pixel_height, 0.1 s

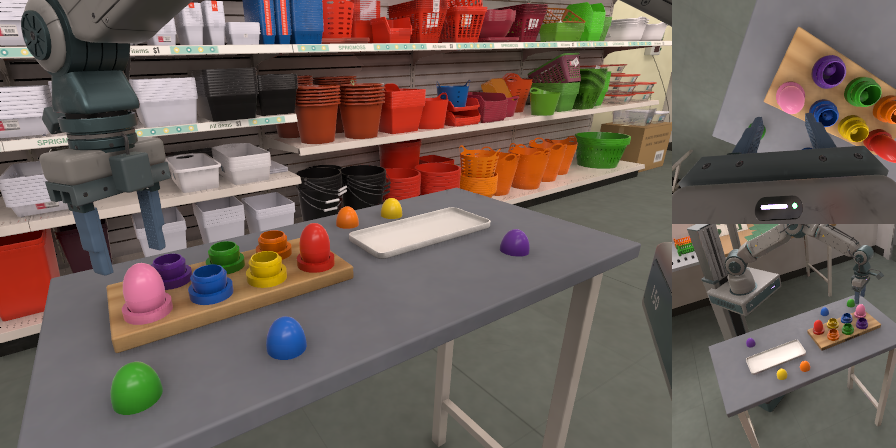R -243 188 427, 0 100 0, 46 0 89, 60. Base. Camera 304, -1 36 93, 100 4 0

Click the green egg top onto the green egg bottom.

R121263121500500500500 B500500500
